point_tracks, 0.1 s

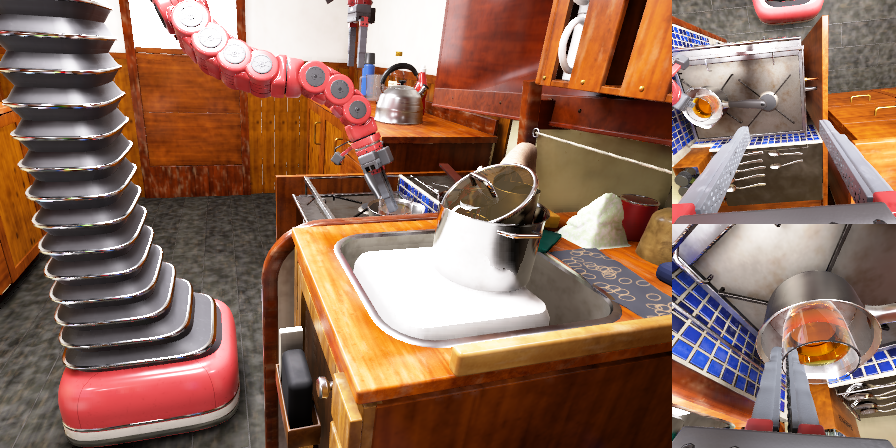R 133 -42 980, 39 90 18, 38 -34 86, 5. L 53 -439 1130, -5 92 39, -25 -39 89, 80. Camera 1131, 5 -92 -39
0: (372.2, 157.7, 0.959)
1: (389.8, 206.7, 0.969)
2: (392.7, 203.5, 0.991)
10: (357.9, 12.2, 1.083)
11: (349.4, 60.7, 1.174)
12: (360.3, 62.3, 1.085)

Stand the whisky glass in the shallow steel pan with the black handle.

0: (371.8, 158.7, 0.960)
1: (389.8, 207.2, 0.973)
2: (392.0, 204.6, 0.991)
10: (357.7, 12.1, 1.083)
11: (349.3, 60.7, 1.174)
12: (360.2, 62.2, 1.085)
